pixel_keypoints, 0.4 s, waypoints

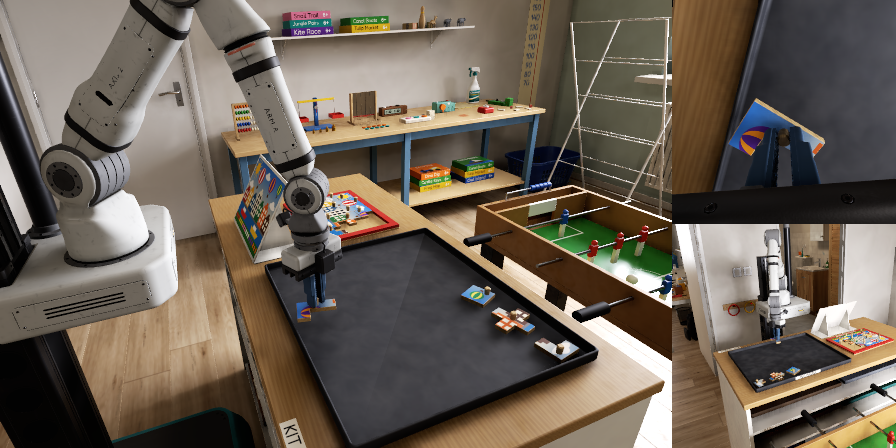R -39 145 818, 5 91 42, 71 -33 63, 10. Base. Camera 536, -5 -90 -42

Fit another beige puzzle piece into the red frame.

R483494547482575552492571538
